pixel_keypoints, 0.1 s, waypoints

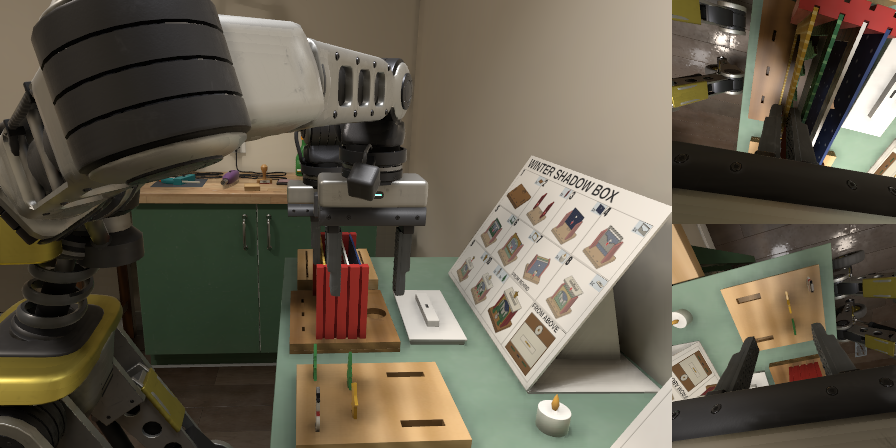R 35 66 552, -2 96 28, -100 0 -7, 60. L -22 52 800, -2 96 29, 100 -1 8, 8. Base. Camera 409, 2 -96 -29

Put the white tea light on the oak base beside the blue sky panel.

R534429500564586501493587500 L488437499495545500475546499 B499500500
